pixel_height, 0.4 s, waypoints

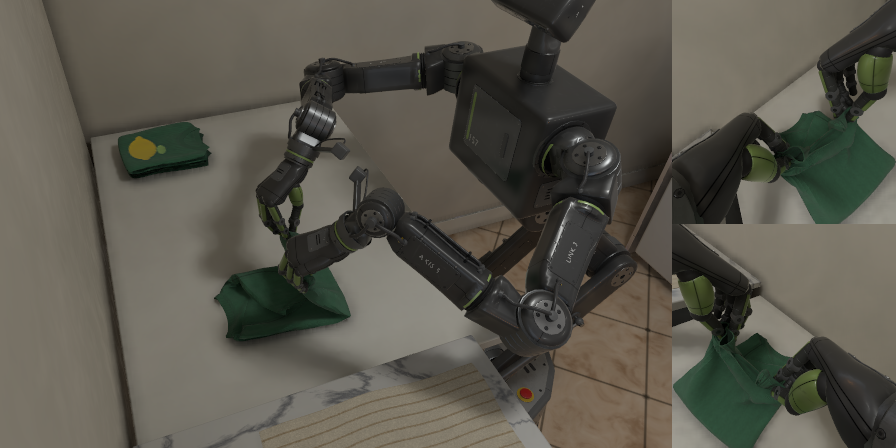R -83 766 852, 9 97 -21, -80 -6 -60, 1, tips 17 33 124, 22 50 125, 2 47 125, -12 47 121, -28 49 109. L -39 766 742, -8 97 21, 99 6 12, 0, tips 11 -45 123, 22 -53 126, 5 -61 124, -12 -51 121, -27 -53 110. Base. Camera 899, 1 66 75, 100 -2 0

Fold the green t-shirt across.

R270245103499502496499t503537483i496478489m503490495r499501501l500501499 L289286104503499499500t509469482i496524489m500506497r500500500l500500500 B500500500
